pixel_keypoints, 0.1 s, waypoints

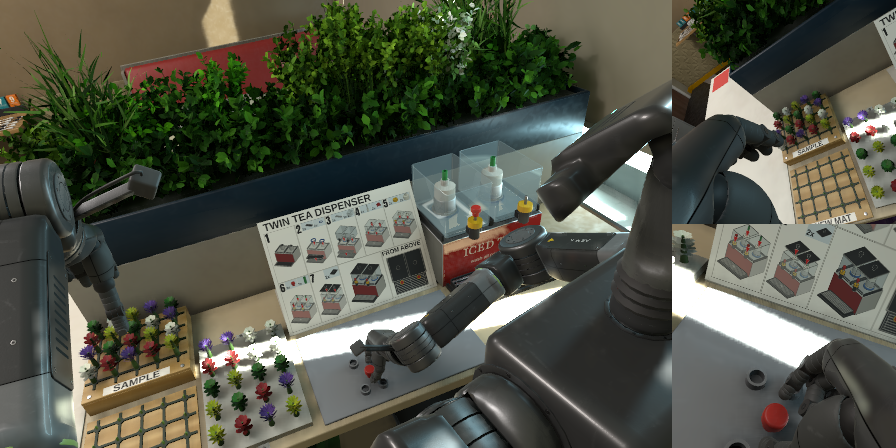R 79 322 1002, -18 82 54, -15 -57 81, 22, tips 15 21 125, 15 73 125, 7 43 74, -10 40 66, -21 39 60. L -280 92 563, 13 81 57, 51 44 -74, 96, tips 15 12 123, 21 -106 124, 4 -106 125, -13 -107 122, -28 -104 102. Base. Camera 1670, -13 -82 -56

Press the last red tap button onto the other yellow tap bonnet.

R547657500536721503532703496t500506500i500496500m500500499r500500500l500500500 L234490500285648500272571500 B501500500
